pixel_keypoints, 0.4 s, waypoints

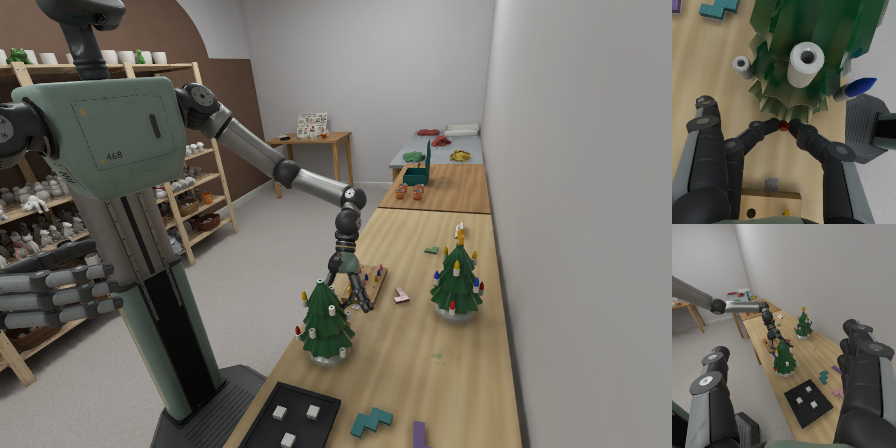R -320 55 413, 73 -25 64, 69 28 -67, 126, tips 0 -75 145, 23 74 147, 0 74 147, -23 74 147. L 11 226 904, -11 99 -11, -94 -6 33, 8, tips 0 13 145, 23 -83 144, 0 -12 146, -23 -86 142. Base. Camera 688, -9 -90 -42

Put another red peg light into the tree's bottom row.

R130616500248533500267595500 L507558505500619503506620507t500492496i500495496m500513495r500498498 B500500500
